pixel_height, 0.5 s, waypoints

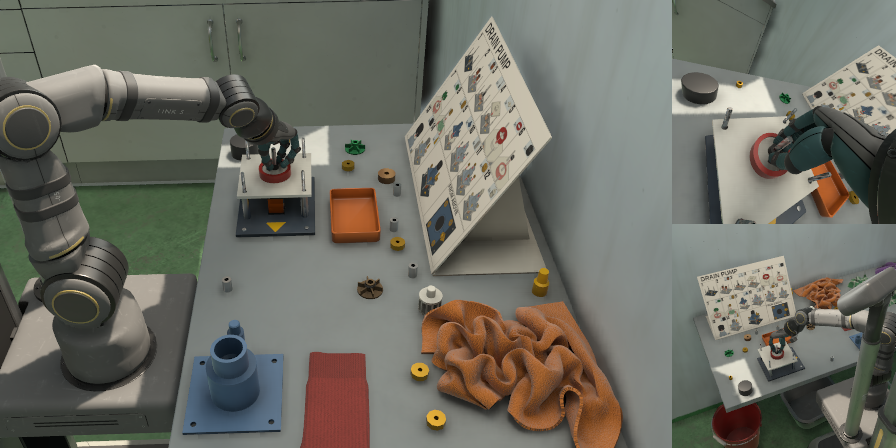R -117 718 1051, -14 98 13, 74 2 67, 11, tips 13 28 104, 18 51 105, 3 52 104. Base. Camera 809, -1 63 77, 100 1 0

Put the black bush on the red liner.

R274159097499499502506t500497501i499503500m500503500 B500500500
